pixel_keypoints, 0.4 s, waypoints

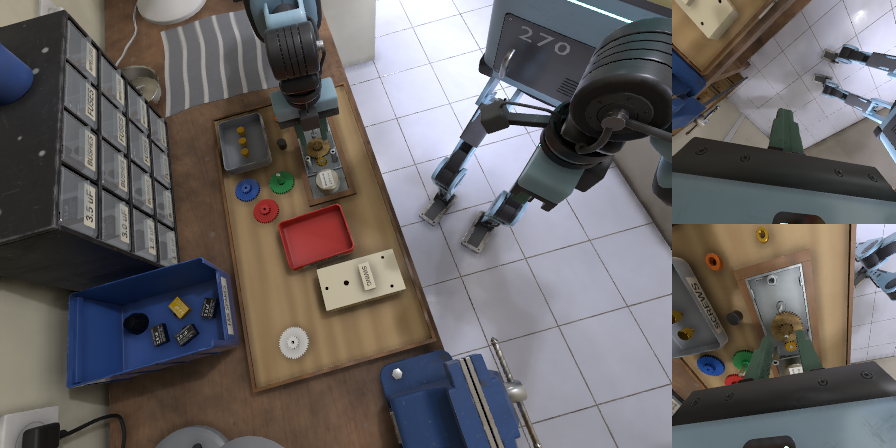R -47 -181 689, 8 35 93, 97 -26 1, 33. L 261 -42 468, 9 35 93, 58 -78 24, 0. Base. Camera 1532, -9 -34 -93

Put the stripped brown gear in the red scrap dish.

R471322548468384541492374540 L732380500689443501680463499 B500500500
